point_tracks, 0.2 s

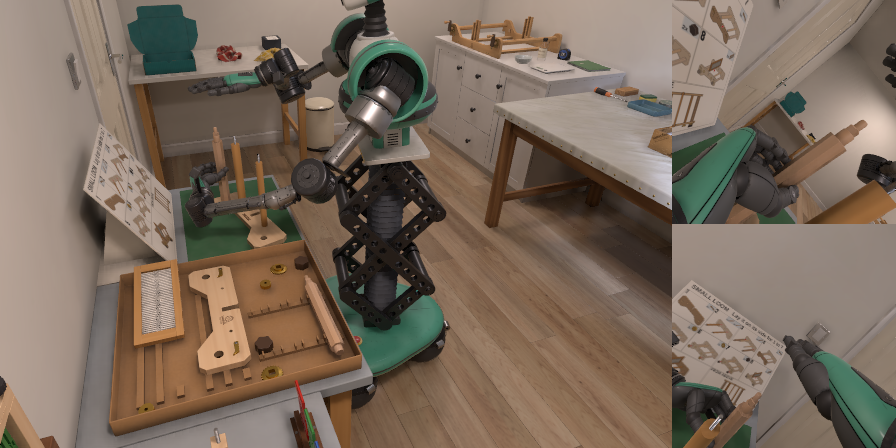R -317 -322 1340, -46 78 41, -87 -32 -38, 29, tips 56 104 74, 27 143 97, 5 153 102, -18 145 98, -39 121 88. L -349 -167 1408, 51 -48 71, 86 30 -42, 23, tips 15 -27 125, 21 -65 125, 4 -65 125, -12 -64 121, -27 -62 110. Base. Camera 750, 0 -84 -54
0: (239.9, 71.7, 1.291)
1: (232.2, 113.7, 1.349)
2: (215.6, 106.8, 1.331)
3: (0.056, 0.104, 0.074)
4: (0.027, 0.143, 0.097)
5: (0.005, 0.153, 0.102)
6: (-0.018, 0.145, 0.098)
7: (-0.039, 0.121, 0.088)
10: (189.1, 183.9, 1.323)
11: (224.0, 169.1, 1.399)
12: (213.2, 165.5, 1.417)
13: (0.015, -0.027, 0.125)
14: (0.021, -0.065, 0.125)
15: (0.004, -0.065, 0.125)
16: (-0.012, -0.064, 0.121)
17: (-0.027, -0.062, 0.110)
base: (0.000, 0.000, 0.000)

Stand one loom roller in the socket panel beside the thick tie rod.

0: (239.9, 71.7, 1.290)
1: (232.2, 113.7, 1.349)
2: (215.6, 106.7, 1.331)
6: (-0.018, 0.144, 0.097)
7: (-0.040, 0.123, 0.085)
10: (189.1, 184.0, 1.323)
11: (222.1, 168.6, 1.403)
12: (215.0, 166.2, 1.415)
13: (0.015, -0.038, 0.122)
14: (0.021, -0.058, 0.124)
15: (0.004, -0.062, 0.124)
16: (-0.012, -0.063, 0.120)
